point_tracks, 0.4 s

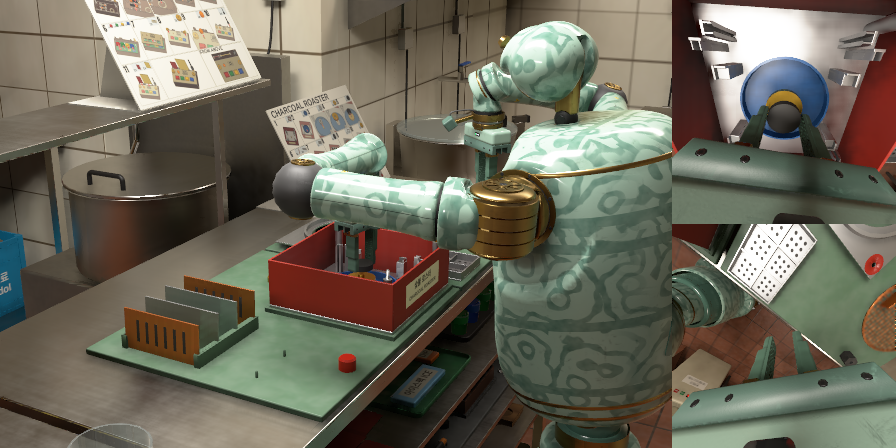R 320 -90 1903, 2 95 33, -41 -29 87, 25. L 50 73 1721, 0 95 32, 63 -25 73, 43. Base. Camera 1567, -1 -95 -32
0: (486.5, 125.8, 1.864)
1: (490.2, 183.4, 1.883)
2: (478.6, 178.2, 1.922)
10: (361.2, 201.3, 1.683)
11: (370.6, 256.0, 1.745)
12: (350.7, 265.1, 1.698)
base: (0.000, 0.000, 0.000)

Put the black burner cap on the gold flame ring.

0: (486.5, 125.8, 1.863)
1: (490.2, 183.4, 1.883)
2: (478.6, 178.2, 1.922)
10: (360.8, 205.6, 1.686)
11: (369.2, 260.5, 1.745)
12: (351.5, 268.7, 1.704)
